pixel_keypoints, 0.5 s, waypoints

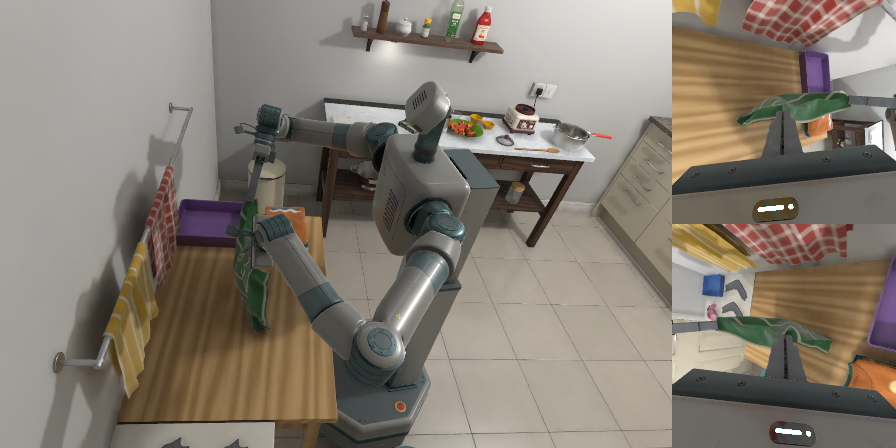R -270 -84 1393, -25 97 6, -18 -11 98, 3. L -237 76 1212, -39 22 89, -2 -97 23, 2. Base. Camera 1238, 13 -75 -65

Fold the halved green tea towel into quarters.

R406425517393478519393478513 L402550525389557518389564520 B500500500
